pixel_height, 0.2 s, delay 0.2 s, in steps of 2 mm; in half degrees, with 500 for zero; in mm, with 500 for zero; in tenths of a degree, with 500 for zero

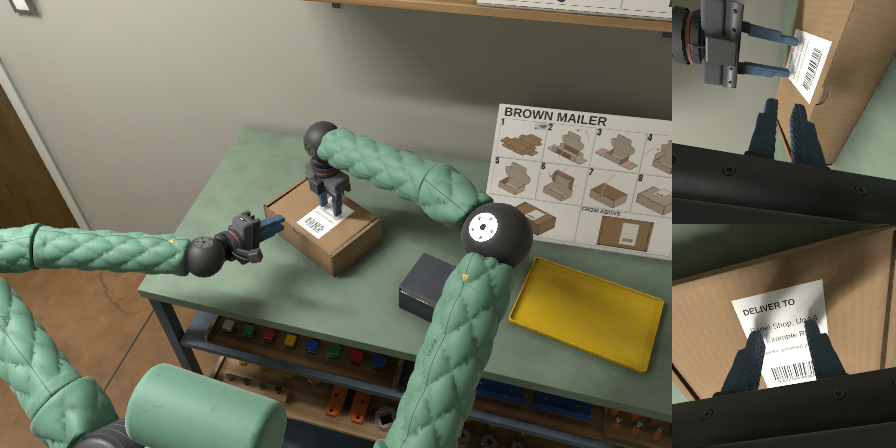R -89 1073 1078, 0 100 0, 69 0 -73, 40. L -210 1038 992, 70 26 67, -18 97 -18, 14. Base. Camera 2100, -5 73 69, 100 7 0

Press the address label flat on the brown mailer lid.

R325213506500500500500 L256219543501500501540 B500500500
